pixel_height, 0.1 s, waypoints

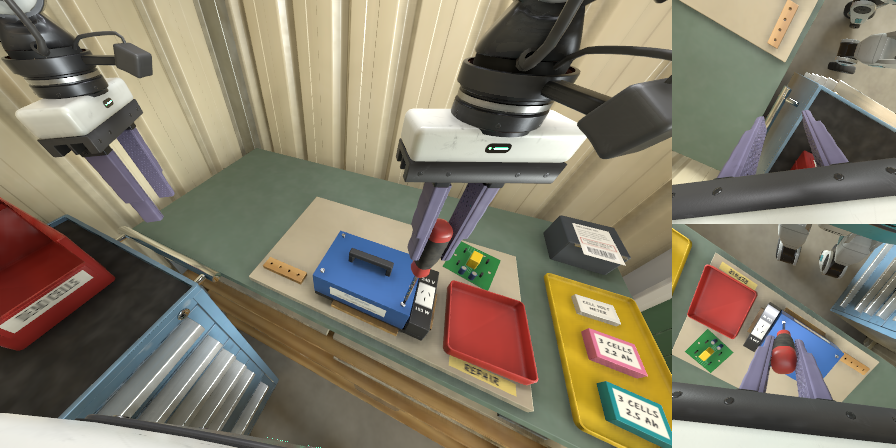R 125 233 187, 0 100 0, -100 0 1, 29. L -301 241 294, 1 100 1, 21 0 -98, 54. Base. Head 8 45. Camera 498, 0 71 71, 100 0 0

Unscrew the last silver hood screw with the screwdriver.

R430247266501532500471 L157200257500500500500 B500500500
